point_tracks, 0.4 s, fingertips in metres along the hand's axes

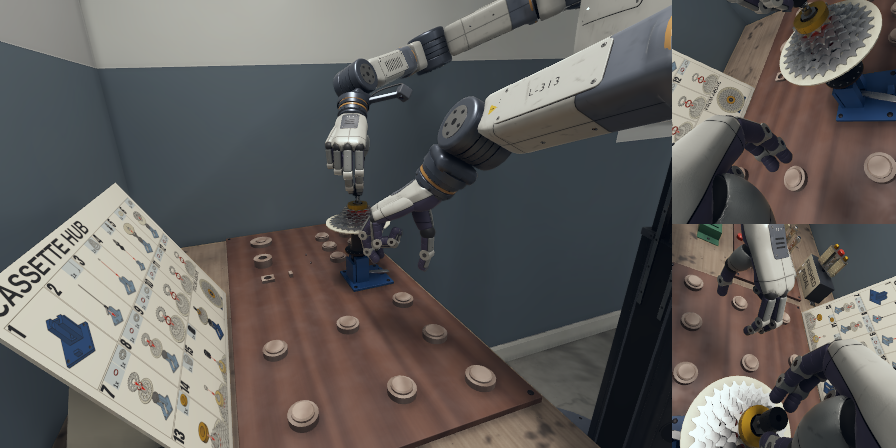R 41 -78 696, 4 94 34, -21 34 -92, 24, tips 15 27 125, 23 66 125, 6 66 125, -10 40 66, -21 39 59. L 102 54 561, 5 94 34, 85 14 -51, 61, tips 15 -8 124, 24 -85 125, 6 -85 125, -10 -40 66, -21 -39 60. Base. Camera 1210, -5 -94 -34
0: (354.5, 121.3, 0.656)
1: (357.5, 181.4, 0.716)
2: (354.1, 186.6, 0.676)
3 thumb: (0.015, 0.027, 0.125)
4 index: (0.023, 0.066, 0.125)
5 middle: (0.006, 0.066, 0.125)
6 ring: (-0.010, 0.040, 0.066)
7 little: (-0.021, 0.039, 0.059)
10: (399.6, 183.3, 0.520)
11: (423.1, 261.5, 0.540)
12: (375.5, 251.8, 0.582)
13 thumb: (0.015, -0.008, 0.124)
14 index: (0.024, -0.085, 0.125)
15 middle: (0.006, -0.085, 0.125)
16 ring: (-0.010, -0.040, 0.066)
17 little: (-0.021, -0.039, 0.060)
base: (0.000, 0.000, 0.000)

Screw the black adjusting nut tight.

0: (353.7, 121.0, 0.656)
1: (349.1, 182.1, 0.712)
2: (362.8, 185.5, 0.677)
4 index: (0.023, 0.067, 0.125)
6 ring: (-0.010, 0.040, 0.065)
10: (399.5, 183.3, 0.520)
11: (423.2, 261.6, 0.539)
12: (375.3, 251.8, 0.581)
14 index: (0.023, -0.085, 0.125)
15 middle: (0.006, -0.085, 0.126)
16 ring: (-0.010, -0.041, 0.065)
